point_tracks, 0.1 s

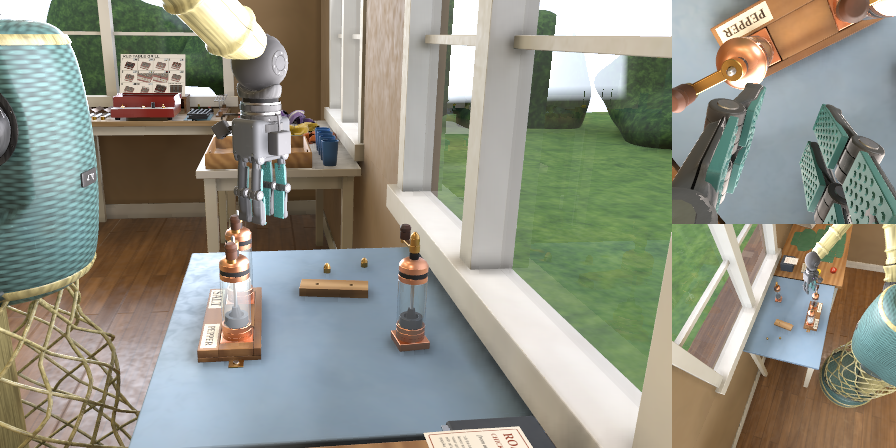R -119 -25 990, -1 96 29, 60 -23 77, 39. Base. Camera 1310, 1 -95 -30
0: (260.3, 133.9, 0.955)
1: (249.5, 211.2, 0.967)
2: (274.3, 203.8, 1.012)
base: (0.000, 0.000, 0.000)

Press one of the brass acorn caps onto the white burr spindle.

0: (278.3, 141.5, 1.004)
1: (268.8, 214.9, 1.017)
2: (290.7, 207.2, 1.063)
